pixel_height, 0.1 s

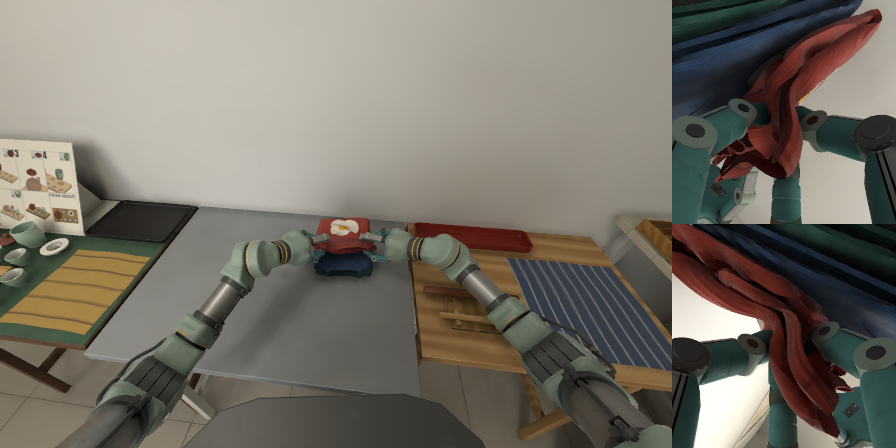R 82 564 558, -75 37 55, -57 6 -82, 4, tips 0 -10 143, 10 5 143, -8 3 142. L -38 559 549, 61 43 66, -69 -12 72, 4, tips 0 9 144, 10 -6 145, -9 -3 144. Base. Camera 644, 0 67 75, 100 0 0

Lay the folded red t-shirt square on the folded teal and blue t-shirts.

R363240081500500500513t500519488i472485478m526487479 L321241086500500500519t500480486i469518474m529514476 B500500500
